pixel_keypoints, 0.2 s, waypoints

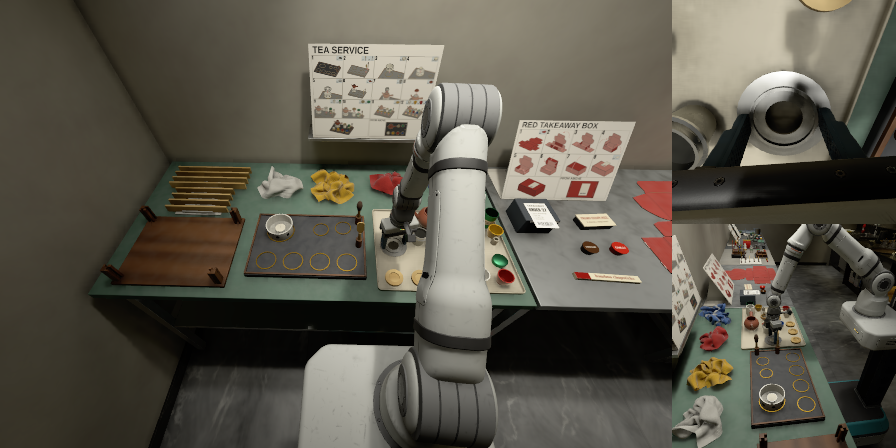R 202 66 949, 0 63 77, -97 18 -15, 66. Base. Camera 806, 0 -63 -78

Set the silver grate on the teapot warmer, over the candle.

R564471434568505441546511441 B500500500
